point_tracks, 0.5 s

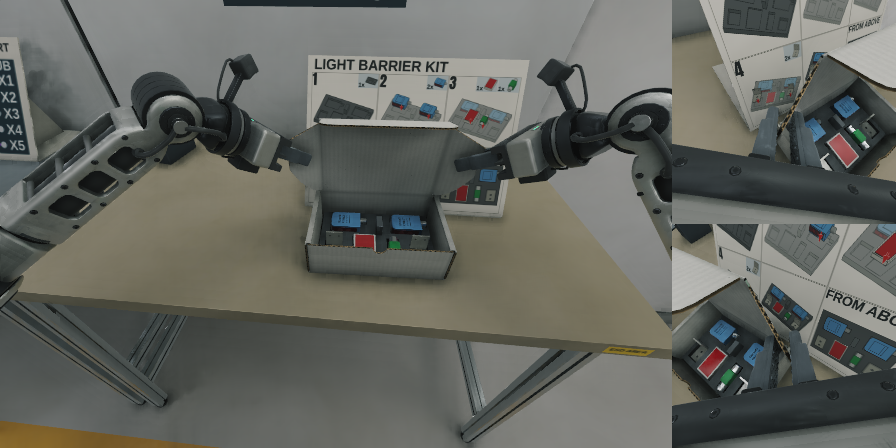R 217 -103 470, -51 1 86, 77 -43 47, 14. L -62 -116 484, 60 6 80, 67 50 -54, 14. Base. Head 10 42. Camera 394, 0 -74 -67
0: (550.9, 142.5, 0.367)
1: (460.5, 164.4, 0.462)
2: (472.0, 157.6, 0.478)
10: (236.7, 132.8, 0.389)
11: (304.6, 158.7, 0.475)
12: (292.4, 151.2, 0.494)
base: (0.000, 0.000, 0.000)
head: (0.174, 0.733)

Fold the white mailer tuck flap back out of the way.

0: (512.7, 156.8, 0.339)
1: (434.8, 168.9, 0.448)
2: (462.1, 163.9, 0.460)
10: (275.8, 148.2, 0.354)
11: (330.5, 165.2, 0.457)
12: (303.5, 158.2, 0.474)
